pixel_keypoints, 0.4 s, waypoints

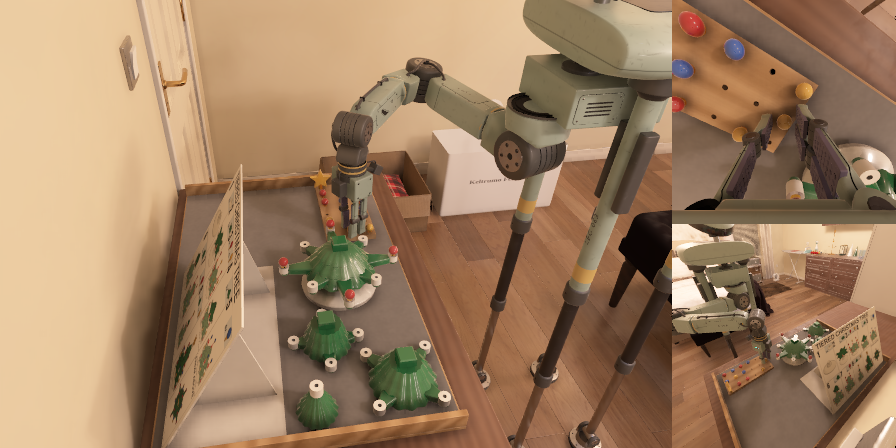R 36 1 1202, 0 81 59, 62 46 -63, 29. Base. Camera 756, 0 -81 -59

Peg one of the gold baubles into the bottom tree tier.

R515434500509495495519504504 B500500500
